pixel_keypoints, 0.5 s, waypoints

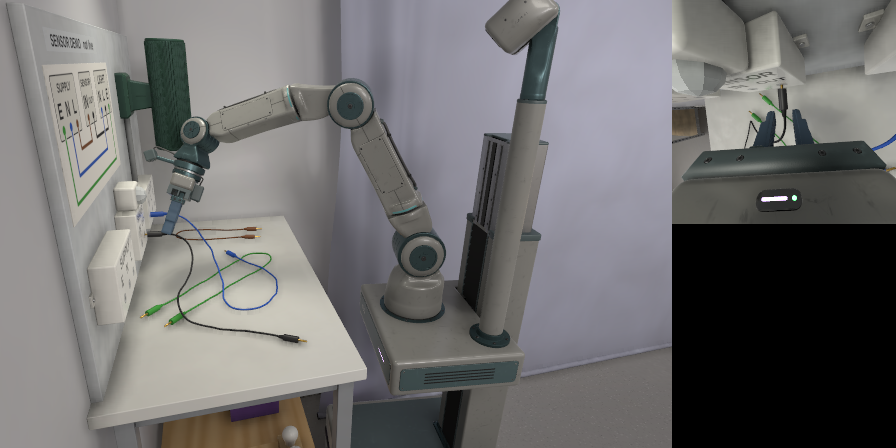R -376 10 969, -30 95 -9, -28 0 96, 24. Base. Camera 507, 3 -94 -35

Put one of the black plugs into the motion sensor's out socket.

R354433486328506498330501497
